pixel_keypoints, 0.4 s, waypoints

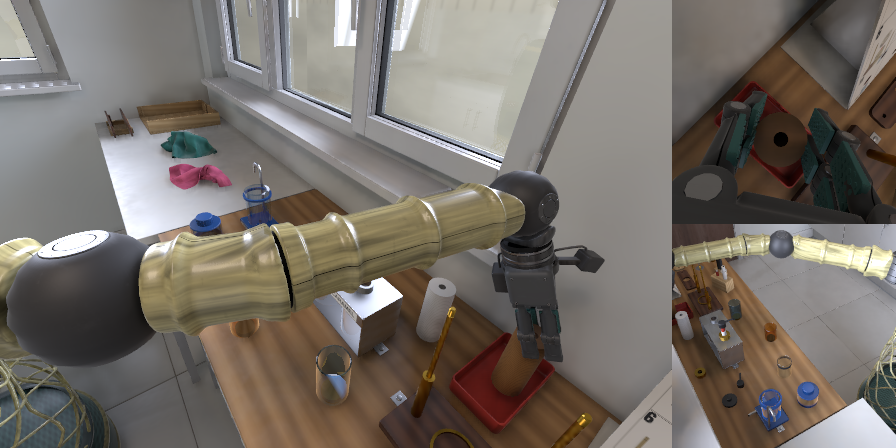R 321 174 505, 35 87 35, -47 48 -74, 47. Camera 572, 4 -83 -56

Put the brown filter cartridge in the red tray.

R689575511699648502699688518
